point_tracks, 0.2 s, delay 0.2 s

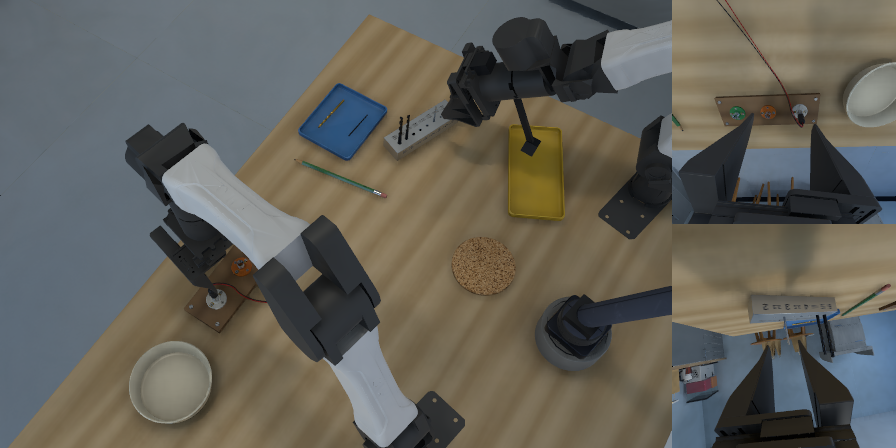R 194 -195 1160, -72 -4 69, -43 81 -40, 36. L -145 66 998, 4 45 89, -74 62 -28, 75. Camera 1018, -4 -46 -89
0: (516.7, 100.0, 1.077)
1: (457.5, 93.5, 1.171)
2: (445.4, 118.5, 1.148)
10: (217.6, 232.3, 0.891)
11: (207.4, 290.1, 0.985)
12: (259.1, 248.0, 1.011)

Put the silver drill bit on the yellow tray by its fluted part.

0: (514.5, 101.5, 1.081)
1: (455.7, 94.9, 1.175)
2: (443.6, 119.8, 1.153)
